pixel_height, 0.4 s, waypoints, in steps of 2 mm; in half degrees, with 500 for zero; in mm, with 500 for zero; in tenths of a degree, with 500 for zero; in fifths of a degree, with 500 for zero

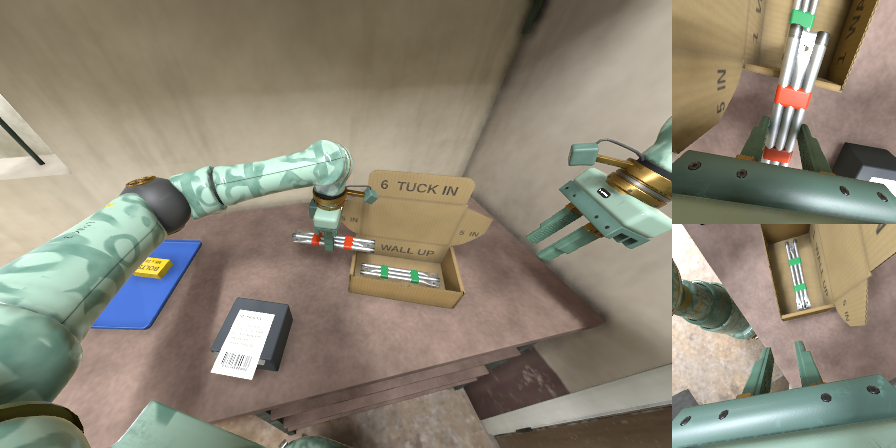R 352 287 254, -34 94 6, 18 1 98, 30. L -11 409 381, 1 100 3, -19 3 -98, 38. Base. Head 15 43. Camera 1379, 0 68 73, 100 0 0

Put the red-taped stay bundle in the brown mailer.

R542244546 L394246484500500499494 B500500500
